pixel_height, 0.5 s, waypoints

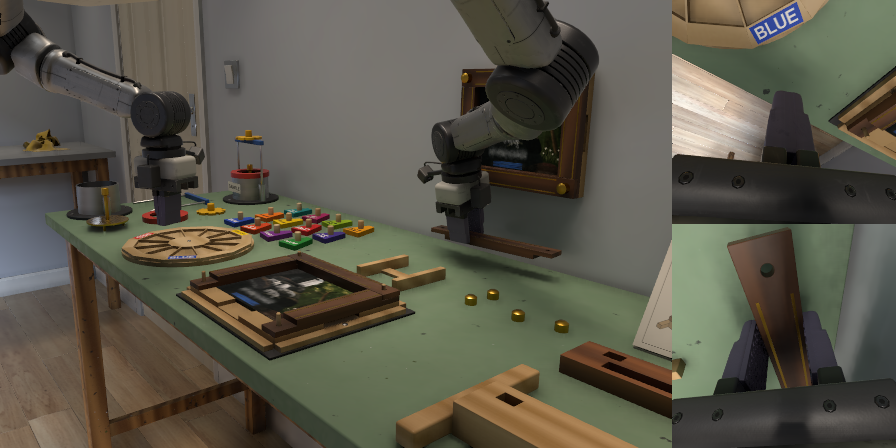R 238 269 1061, 16 98 13, 72 -21 66, 32. L -286 225 996, 0 100 0, 88 0 -48, 0. Base. Camera 325, 0 23 97, 100 0 0

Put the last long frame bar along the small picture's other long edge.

R396230076499503501488 L167216099 B500500500
